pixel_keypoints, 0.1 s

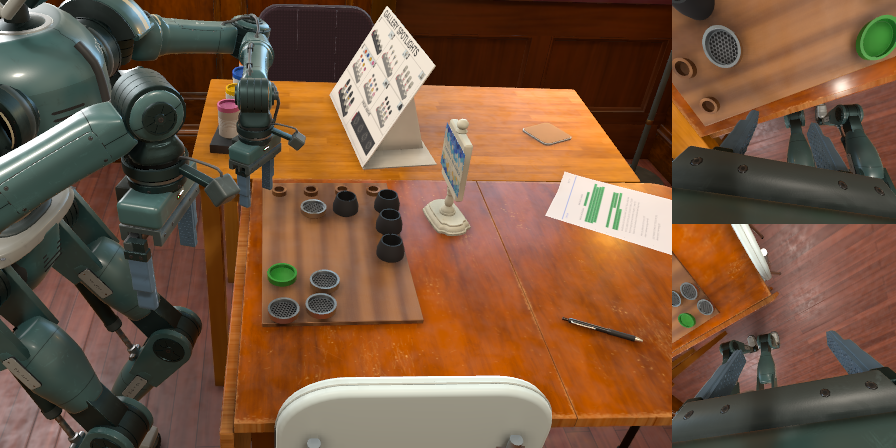R -198 50 807, -4 82 58, -20 56 -80, 110. L -159 -64 1350, -5 81 58, -49 49 -73, 67. Base. Camera 838, 5 -81 -58

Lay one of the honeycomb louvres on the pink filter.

R323433500354514500311614500 L424398469411496470437464471 B500500500
